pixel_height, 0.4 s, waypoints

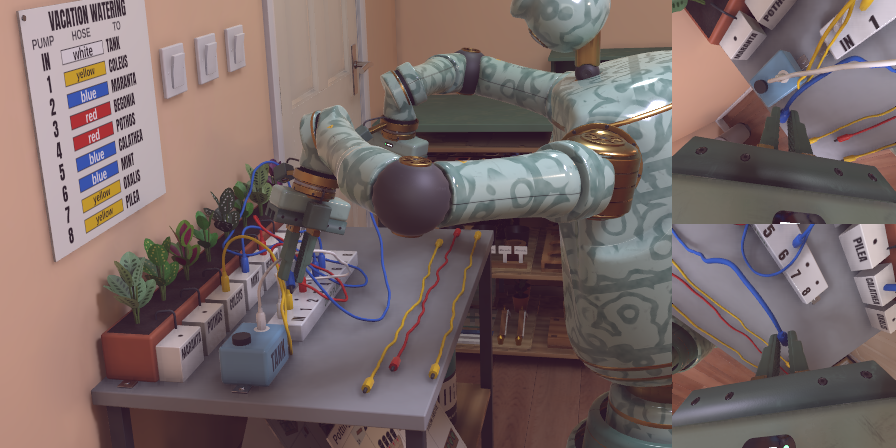R 73 481 1746, -15 98 13, -75 -20 63, 12. L -93 479 1346, -32 94 -14, 87 35 36, 12. Base. Camera 632, -2 29 96, 100 6 0

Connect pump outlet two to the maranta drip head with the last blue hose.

R366203162472518528488 L260266163536469521488 B500500500
